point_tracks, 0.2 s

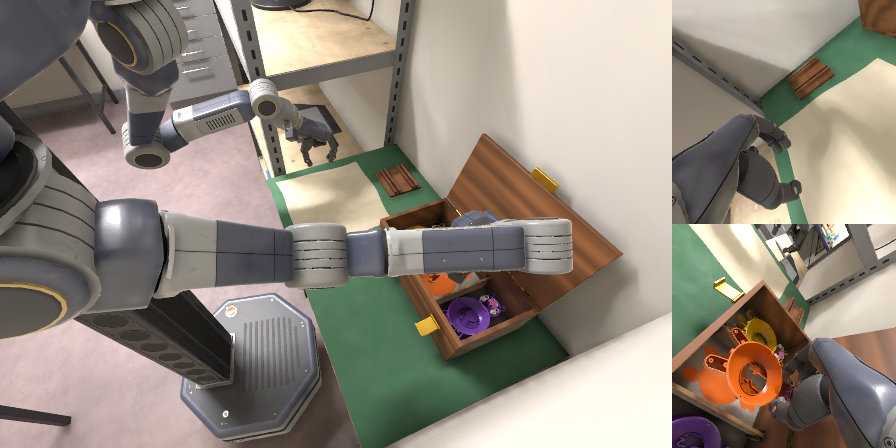R 270 58 636, 27 52 81, -35 -73 58, 17, tips 15 24 124, 15 68 125, 7 44 66, -10 41 59, -22 40 53. L -46 -185 881, 3 61 79, -92 32 -21, 45, tips 15 -17 124, 24 -77 125, 6 -77 126, -10 -40 66, -22 -40 59. Base. Camera 656, -3 -61 -79
0: (470.7, 220.6, 0.539)
1: (470.6, 257.9, 0.626)
2: (459.9, 243.9, 0.647)
3: (0.015, 0.024, 0.124)
4: (0.015, 0.068, 0.125)
5: (0.007, 0.044, 0.066)
6: (-0.010, 0.041, 0.059)
7: (-0.022, 0.040, 0.053)
10: (315.5, 122.3, 0.786)
11: (308.2, 161.7, 0.874)
12: (329.3, 155.5, 0.888)
13: (0.015, -0.017, 0.124)
14: (0.024, -0.077, 0.125)
15: (0.006, -0.077, 0.126)
16: (-0.010, -0.040, 0.066)
17: (-0.022, -0.040, 0.059)
base: (0.000, 0.000, 0.000)

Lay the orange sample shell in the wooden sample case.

0: (464.9, 231.2, 0.564)
1: (463.6, 262.7, 0.655)
2: (457.6, 254.6, 0.668)
3: (0.015, 0.030, 0.123)
4: (0.016, 0.062, 0.124)
5: (0.007, 0.045, 0.066)
6: (-0.010, 0.042, 0.058)
7: (-0.021, 0.040, 0.053)
17: (-0.021, -0.040, 0.059)
